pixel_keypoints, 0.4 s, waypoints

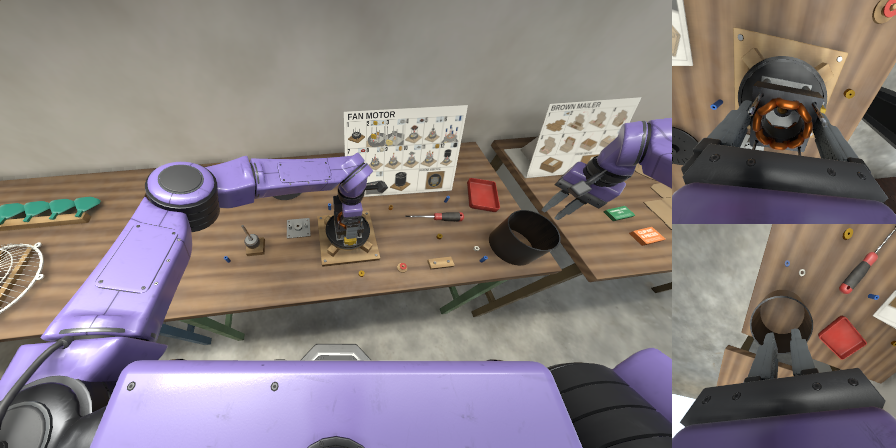R 568 -36 609, 1 54 84, -66 -63 41, 22. L 39 -7 724, 0 54 84, 12 84 -53, 86. Base. Head 0 57. Camera 715, 0 -54 -84

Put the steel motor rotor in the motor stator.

R759429500 L511429394511497405506453413 B500500500 E500499
